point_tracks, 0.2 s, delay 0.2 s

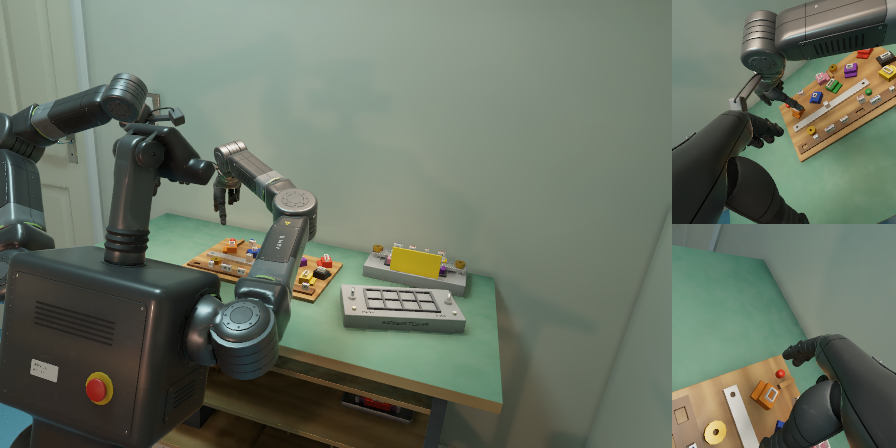R -332 -28 1305, -9 94 34, -33 -35 88, 96, tips 15 -12 123, 24 105 124, 6 106 125, -10 40 66, -21 39 60. L -377 -88 1021, -9 94 34, -29 30 -91, 96, tips 15 12 123, 21 -106 124, 4 -106 125, -13 -107 122, -28 -104 102. Base. Camera 598, 9 -94 -34
0: (220.5, 173.0, 1.264)
1: (222.7, 220.1, 1.254)
2: (218.4, 206.9, 1.356)
3: (0.015, -0.012, 0.123)
4: (0.024, 0.105, 0.124)
5: (0.006, 0.106, 0.125)
6: (-0.010, 0.040, 0.066)
7: (-0.021, 0.039, 0.060)
10: (166.8, 130.8, 0.980)
11: (152.0, 190.0, 0.968)
12: (184.1, 178.6, 1.074)
13: (0.015, 0.012, 0.123)
14: (0.021, -0.106, 0.124)
15: (0.004, -0.106, 0.125)
16: (-0.013, -0.107, 0.122)
17: (-0.028, -0.104, 0.102)
base: (0.000, 0.000, 0.000)

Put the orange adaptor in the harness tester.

0: (223.0, 173.1, 1.276)
1: (224.7, 219.3, 1.269)
2: (221.3, 207.2, 1.364)
3: (0.015, -0.002, 0.124)
4: (0.024, 0.092, 0.125)
5: (0.006, 0.096, 0.125)
10: (166.8, 130.7, 0.980)
11: (152.0, 190.0, 0.968)
12: (184.0, 178.6, 1.074)
